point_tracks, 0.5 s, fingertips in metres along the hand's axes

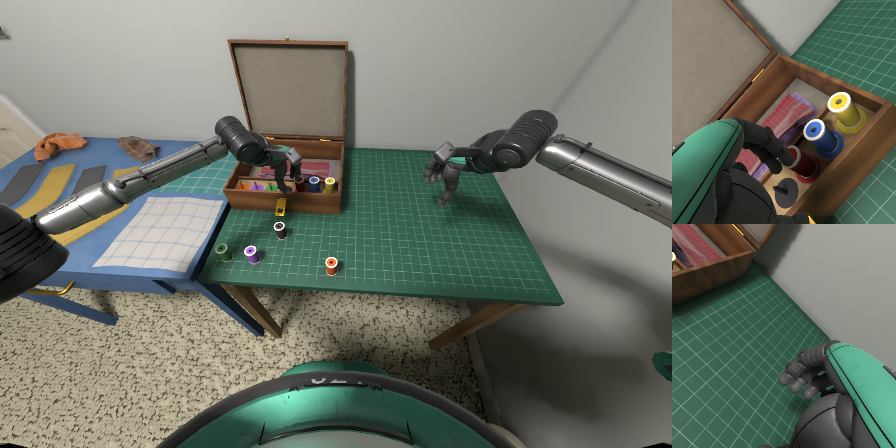R 239 -83 537, 0 61 80, -14 -79 60, 60, tips 15 9 124, 21 84 125, 4 85 126, -13 85 122, -28 87 110. L -129 -117 621, 0 58 81, -34 76 -55, 45, tips 15 -17 125, 23 -76 125, 7 -77 125, -10 -40 66, -21 -39 59. Base. Head 0 48. Camera 547, 0 -61 -79
0: (456.2, 144.0, 0.442)
1: (441.6, 200.5, 0.513)
2: (428.1, 177.2, 0.562)
3 thumb: (0.015, 0.009, 0.124)
4 index: (0.021, 0.084, 0.125)
5 middle: (0.004, 0.085, 0.126)
6 ring: (-0.013, 0.085, 0.122)
7 little: (-0.028, 0.087, 0.110)
10: (279.5, 143.2, 0.524)
11: (282.9, 188.9, 0.603)
12: (293.6, 173.4, 0.639)
13 thumb: (0.015, -0.017, 0.125)
14 index: (0.023, -0.076, 0.125)
15 middle: (0.007, -0.077, 0.125)
16 ring: (-0.010, -0.040, 0.066)
17 little: (-0.021, -0.039, 0.059)
base: (0.000, 0.000, 0.000)
head: (0.000, 0.839)

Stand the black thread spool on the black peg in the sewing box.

0: (456.2, 144.0, 0.442)
1: (441.6, 200.5, 0.514)
2: (428.1, 177.2, 0.562)
4 index: (0.021, 0.085, 0.125)
6 ring: (-0.012, 0.085, 0.122)
10: (272.5, 155.5, 0.510)
11: (274.0, 200.1, 0.590)
12: (290.9, 186.0, 0.621)
13 thumb: (0.015, -0.016, 0.125)
